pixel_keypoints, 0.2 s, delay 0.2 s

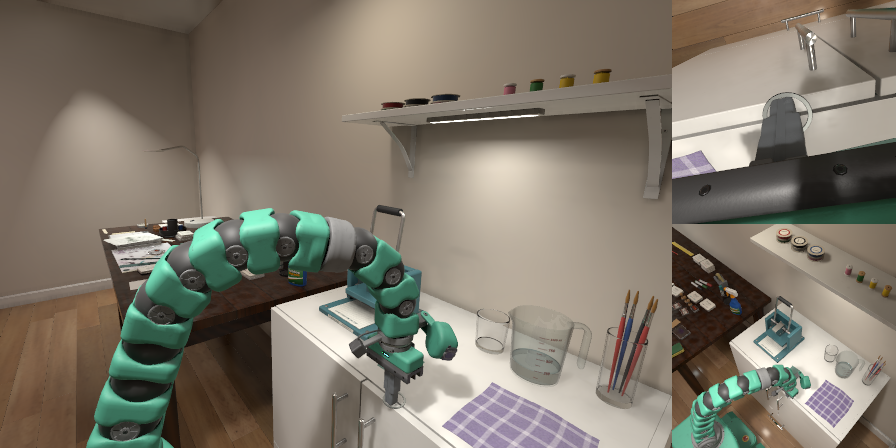R 114 355 679, -2 98 21, -61 -18 77, 0. Camera 498, 2 -98 -21

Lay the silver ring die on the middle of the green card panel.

R557672496564764472543738518
